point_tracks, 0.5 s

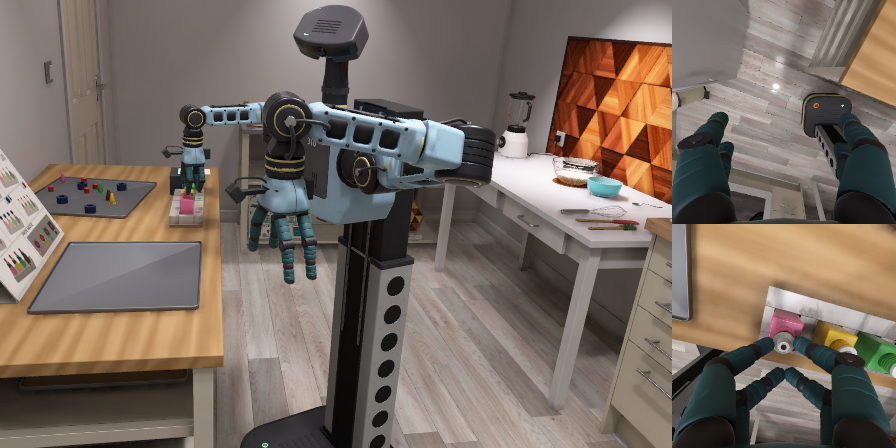R -444 -111 1791, -8 94 33, -45 -33 83, 18, tips 18 -17 130, 19 17 131, -19 7 128, -19 -6 128. L -87 52 911, -7 94 33, -52 -32 79, 112, tips 19 66 131, 19 -66 131, -19 -66 131, -19 66 131. Base. Camera 1482, 7 -94 -33
0: (191.7, 149.2, 1.751)
1: (193.3, 189.0, 1.775)
2: (190.3, 185.6, 1.806)
3: (0.018, -0.017, 0.130)
4: (0.019, 0.017, 0.131)
5: (-0.019, 0.007, 0.128)
6: (-0.019, -0.006, 0.128)
10: (283.0, 182.5, 0.871)
11: (262.4, 241.4, 0.963)
12: (299.5, 272.1, 0.859)
13: (0.019, 0.066, 0.131)
14: (0.019, -0.066, 0.131)
15: (-0.019, -0.066, 0.131)
16: (-0.019, 0.066, 0.131)
base: (0.000, 0.000, 0.000)

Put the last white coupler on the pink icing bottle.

0: (191.8, 150.5, 1.752)
1: (192.8, 189.5, 1.782)
2: (191.0, 187.5, 1.801)
3: (0.018, -0.009, 0.128)
4: (0.019, 0.004, 0.126)
5: (-0.019, 0.005, 0.126)
6: (-0.019, -0.003, 0.126)
10: (283.1, 182.5, 0.871)
11: (262.5, 241.3, 0.963)
12: (299.6, 272.1, 0.859)
